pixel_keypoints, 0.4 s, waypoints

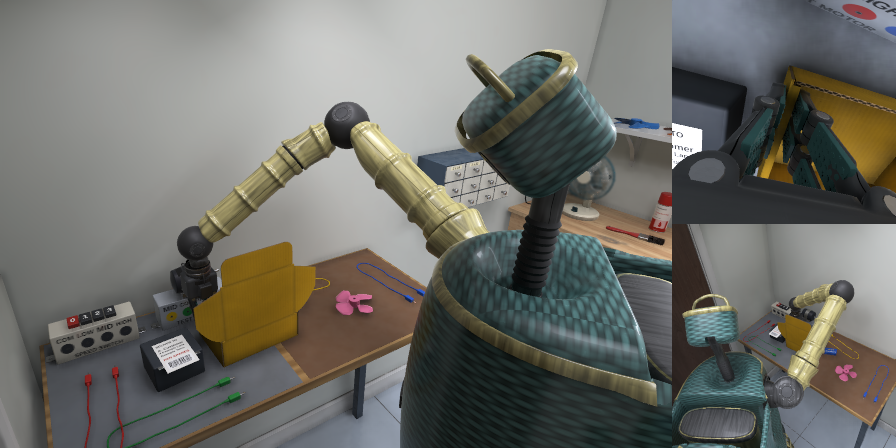R -362 257 1194, -4 91 42, 80 -22 56, 10. Base. Camera 820, 3 -91 -42

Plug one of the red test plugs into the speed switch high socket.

R373594475374654477380648475 B500500500
